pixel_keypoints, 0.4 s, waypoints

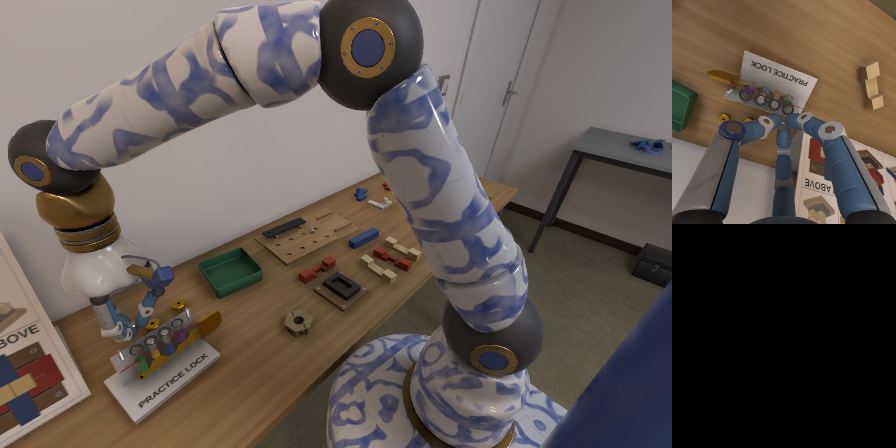R -295 143 478, -4 84 54, -73 34 -59, 7, tips 0 -12 146, 10 5 146, -10 5 147. Base. Camera 529, 5 -84 -54

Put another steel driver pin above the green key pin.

R265561502300652497285663505t500509496i487495493m512492492 B500500500
